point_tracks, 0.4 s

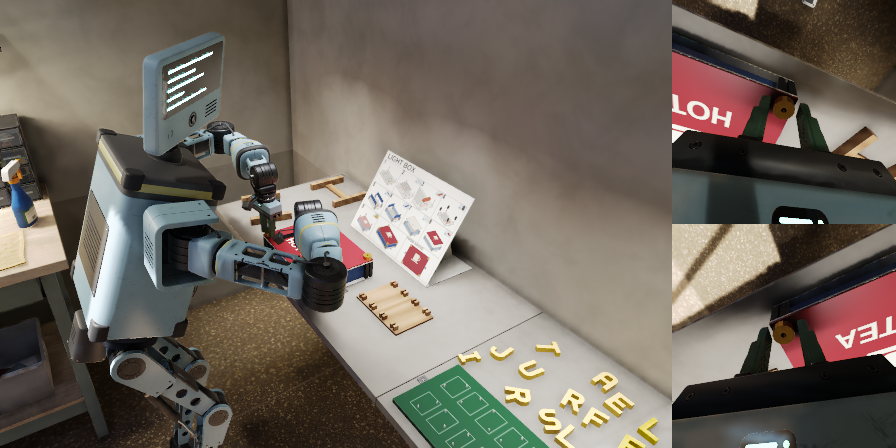R -78 148 1493, -2 86 52, -35 -49 80, 34. L -226 23 1700, -1 86 51, -65 -39 65, 35. Base. Camera 1842, 1 -86 -51
0: (307.9, 239.3, 1.431)
1: (311.3, 278.9, 1.471)
2: (305.6, 268.5, 1.514)
10: (265.0, 198.2, 1.638)
11: (262.7, 226.7, 1.717)
12: (271.9, 233.3, 1.682)
base: (0.000, 0.000, 0.000)

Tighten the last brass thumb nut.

0: (307.8, 239.4, 1.430)
1: (317.1, 275.5, 1.486)
2: (299.8, 272.0, 1.499)
10: (265.0, 198.0, 1.638)
11: (259.1, 229.9, 1.698)
12: (275.5, 229.7, 1.700)
